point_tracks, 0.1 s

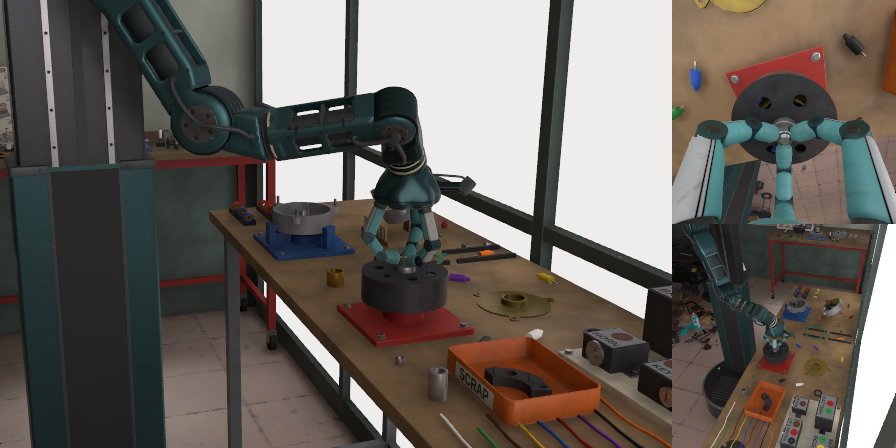R 104 60 1273, -2 97 26, -40 23 -89, 15, tips 0 -15 137, 15 8 137, -13 7 136. Base. Camera 480, 2 -97 -26
0: (406.4, 185.2, 1.242)
1: (407.1, 259.5, 1.288)
2: (399.6, 265.7, 1.257)
3: (0.000, -0.015, 0.137)
4: (0.015, 0.008, 0.137)
5: (-0.013, 0.007, 0.136)
base: (0.000, 0.000, 0.000)

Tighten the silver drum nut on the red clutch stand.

0: (407.2, 185.9, 1.242)
1: (406.8, 261.6, 1.282)
2: (401.4, 265.0, 1.265)
3: (0.000, 0.006, 0.118)
4: (-0.013, -0.008, 0.106)
5: (0.014, -0.008, 0.107)
